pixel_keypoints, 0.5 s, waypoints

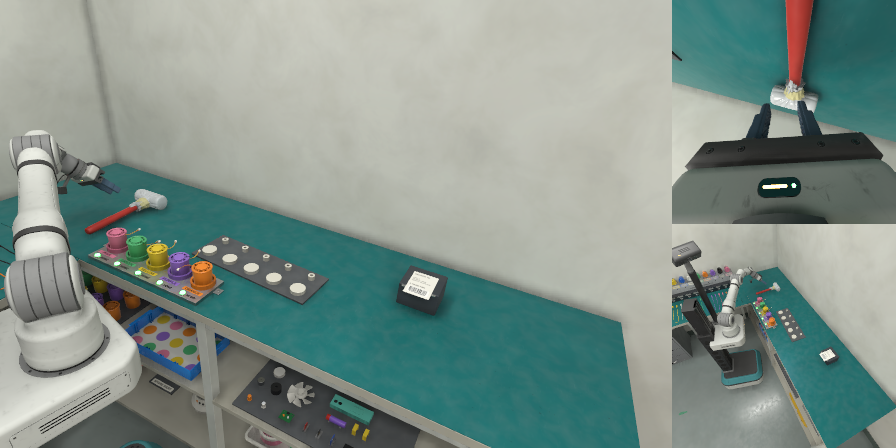R -808 -123 1521, 49 44 75, -85 5 53, 38. Base. Camera 807, 7 -87 -48

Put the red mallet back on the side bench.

R241405483277432483268434484 B500500500
